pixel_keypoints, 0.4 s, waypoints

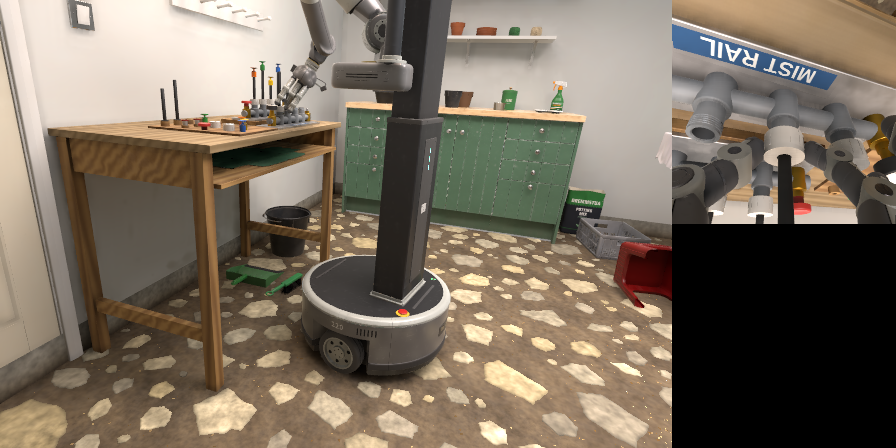R -202 -507 1701, -54 80 26, -5 27 -96, 32, tips 0 -29 176, 30 96 176, 0 27 178, -30 94 176. Base. Camera 999, 5 -95 -32

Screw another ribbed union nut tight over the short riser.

R466284513451322504453321499t500496500i500501500m500504500r500501500 B500500500
